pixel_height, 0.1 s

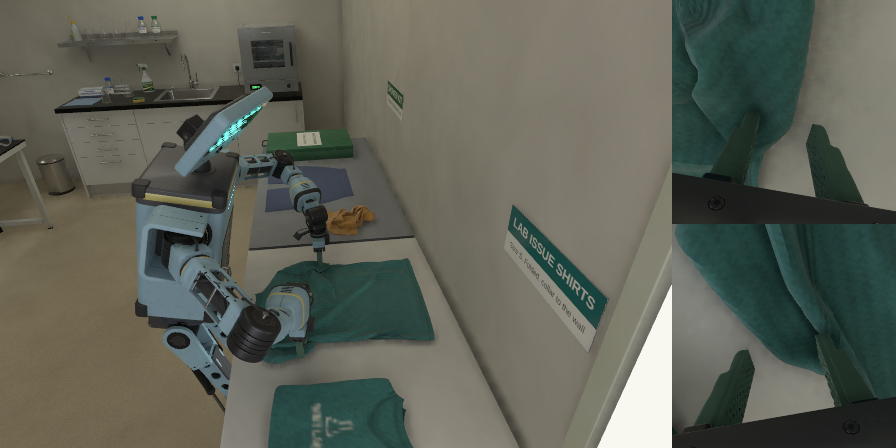R -139 1008 976, 0 100 -2, 7 2 100, 52. L -98 1007 1456, 1 100 0, -10 0 100, 40. Base. Camera 1042, -2 50 87, 100 3 0

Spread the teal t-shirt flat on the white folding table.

R301350016500500500498 L319262017500500500500 B500500500
